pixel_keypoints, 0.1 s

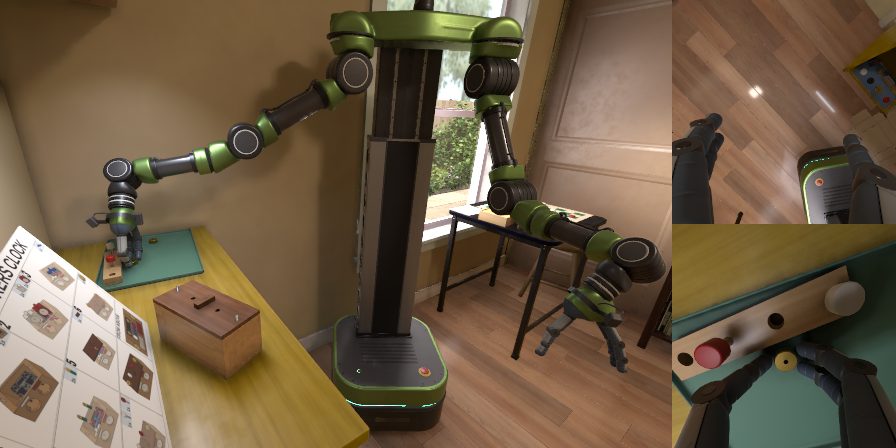R -578 99 897, -4 93 36, -27 -35 89, 26, tips 0 -21 146, 12 22 146, -12 21 147. L 532 288 694, -8 99 12, -97 -11 21, 126, tips 0 75 145, 12 -74 147, -12 -74 147. Base. Camera 1258, 3 -94 -34

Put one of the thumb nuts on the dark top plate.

R287491500294555506298546496t500506500i500497500m500495500 L750616500704685500779705500 B500500500
